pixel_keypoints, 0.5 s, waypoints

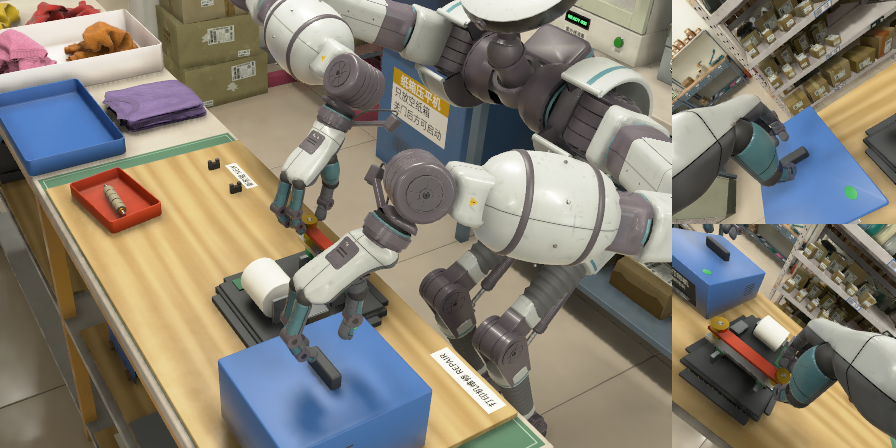R -48 -12 1464, -4 81 58, -74 37 -56, 32, tips 21 31 153, 30 84 155, 6 83 155. L -14 153 1123, -3 82 57, 87 -26 42, 42, tips 21 -26 153, 30 -89 154, 6 -89 154. Base. Camera 1815, 3 -82 -57

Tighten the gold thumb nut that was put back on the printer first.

R473405501481484499463496503t500502500i500496500m500491500 L492561500510653501468676499t501500500i500500500m500500500 B500500500
